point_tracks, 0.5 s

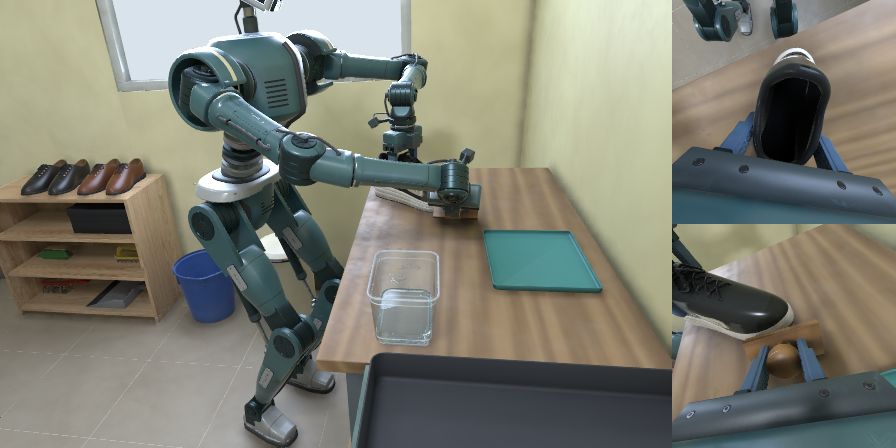R 284 -42 1173, 26 21 94, 95 11 -28, 36. L 181 -137 1328, 7 90 42, 70 -35 63, 69. Base. Camera 517, -7 -91 -42
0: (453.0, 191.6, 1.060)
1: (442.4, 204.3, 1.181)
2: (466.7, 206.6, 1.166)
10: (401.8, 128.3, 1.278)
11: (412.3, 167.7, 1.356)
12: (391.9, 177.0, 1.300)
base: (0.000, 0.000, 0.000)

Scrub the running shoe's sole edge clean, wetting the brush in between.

0: (434.8, 189.5, 1.073)
1: (433.9, 203.1, 1.189)
2: (442.3, 203.7, 1.184)
10: (401.2, 128.4, 1.281)
11: (411.5, 168.1, 1.356)
12: (391.7, 176.3, 1.309)
